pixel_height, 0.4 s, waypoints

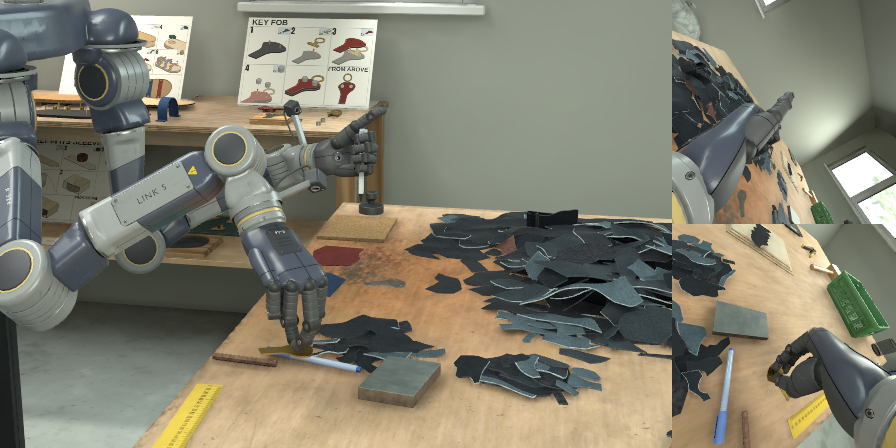R -43 468 1239, 0 100 0, 60 0 -80, 2, tips 16 33 124, 24 49 125, 7 52 125, -10 40 61, -21 39 55. L 50 330 1813, 21 -28 -94, -97 7 -24, 0, tips 67 -94 80, 23 -48 60, 5 -45 53, -12 -42 47, -30 -45 51. Base. Camera 532, 0 25 97, 100 0 0

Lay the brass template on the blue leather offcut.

R309300079500451500498t501514495i497492496m499491495r500501496l500501497 L364139202t498499500i500499498m500498499r500498500l500500500 B500500500
